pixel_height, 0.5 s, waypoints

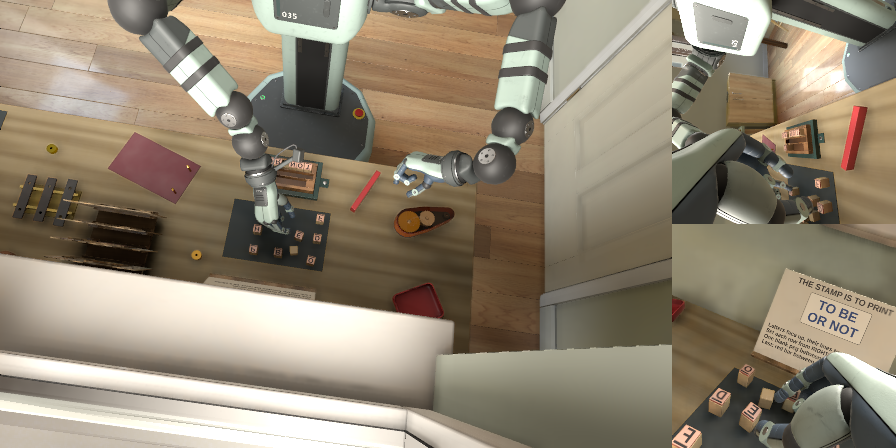R -24 957 292, 51 85 -14, -22 -2 -97, 13, tips 13 22 104, 13 58 105, 6 36 62, -8 34 55. L 211 855 343, -35 88 -34, 70 0 -72, 13, tips 12 -21 104, 13 -58 105, 6 -36 62, -9 -34 55. Base. Camera 1026, 8 95 29, 100 -8 0

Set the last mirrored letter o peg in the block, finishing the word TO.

R304254046498503500499t500501500i500500500m500500500r500500500 L403185171500500500499t500500500i500500500m500500500r500500500 B500500500
